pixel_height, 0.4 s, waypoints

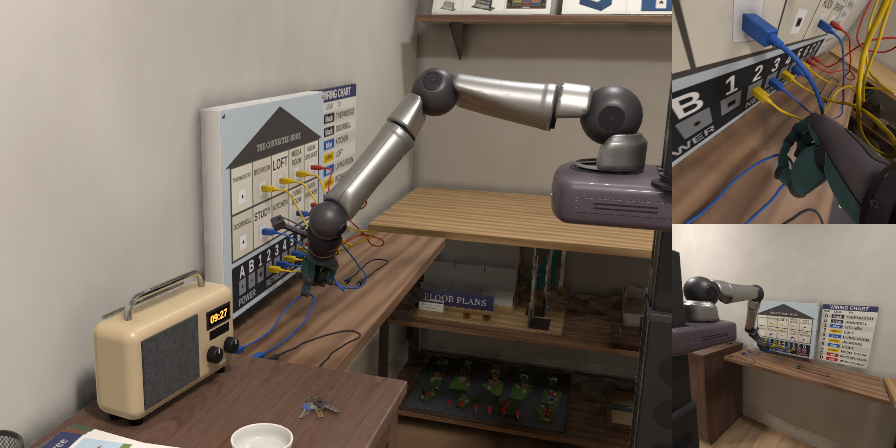R -63 560 1624, -23 97 0, 9 2 100, 0, tips 18 38 107, 20 51 108, 7 45 66, -10 42 58, -22 41 53. Base. Camera 624, 0 24 97, 100 -1 0

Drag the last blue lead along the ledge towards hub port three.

R316307019501497485501t501505497i501496498m500500500r500500500l500500500
